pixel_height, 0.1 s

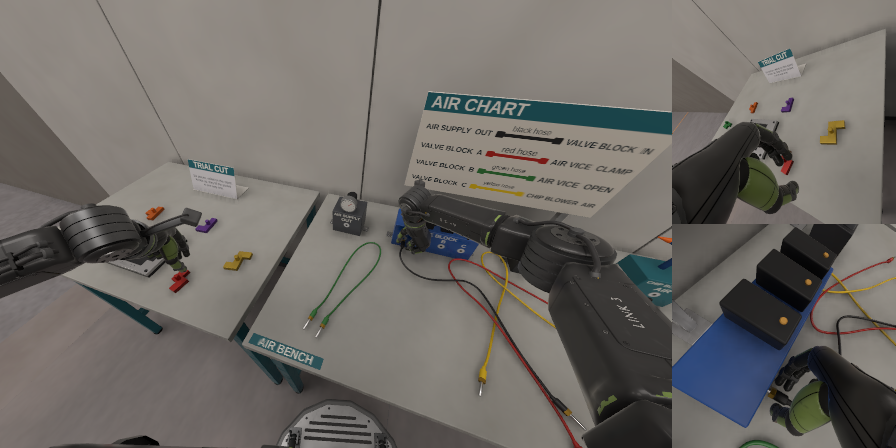R 232 578 493, -35 89 28, 88 42 -24, 23, tips 15 28 124, 24 65 125, 6 66 125, -10 41 62, -22 39 55. L -356 423 309, 0 100 -1, 46 -1 -89, 27, tips 15 -26 124, 23 -68 125, 6 -68 125, -10 -40 66, -21 -39 60. Base. Camera 629, 0 70 71, 100 0 0

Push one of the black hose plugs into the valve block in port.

R403243050513507493499t500500500i500500500m500499500r500500501l501500501 L181259205500500500499t500500500i500500500m500500500r500500500l500500500 B500500500
